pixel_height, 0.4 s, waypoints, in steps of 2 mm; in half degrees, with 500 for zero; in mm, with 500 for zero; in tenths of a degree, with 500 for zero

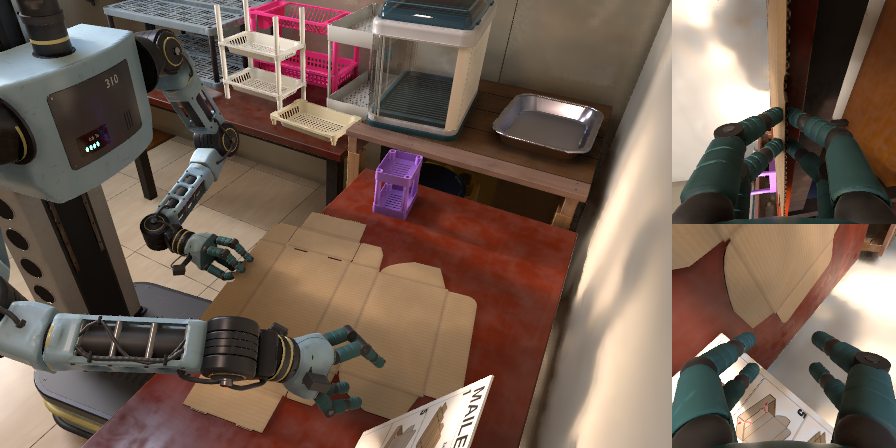R 48 620 435, 76 60 27, 45 -77 45, 54, tips 18 -35 131, 19 35 131, -19 35 131, -19 -35 131. L -191 738 798, 93 14 -34, -14 99 5, 0, tips 18 8 131, 19 -7 132, -19 -7 132, -19 8 132. Base. Camera 1352, 1 61 79, 100 -2 0

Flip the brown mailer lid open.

R358373366500500500501t500500500i500500500m500500500r500500500 L236263307t500470478i500541462m500541464r500459463 B500500500
